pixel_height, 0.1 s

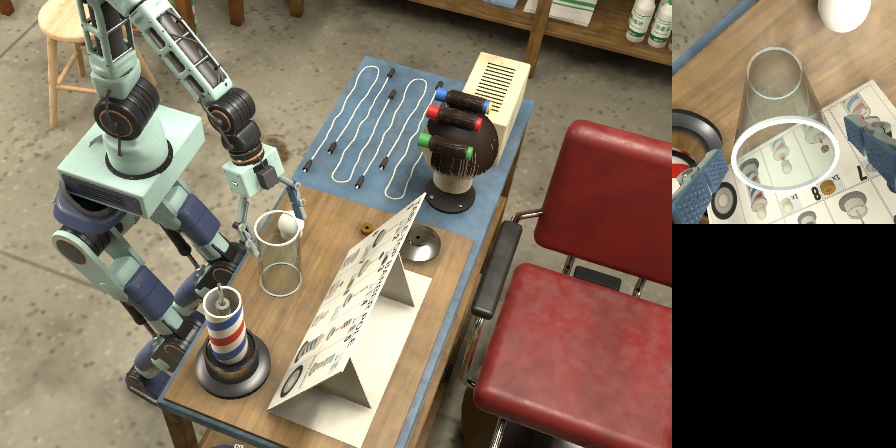R -105 1269 1013, 26 93 -25, 69 0 73, 118. Base. Camera 1446, 1 77 63, 100 -1 0

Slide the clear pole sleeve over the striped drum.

R276231177501500499468 B500500500
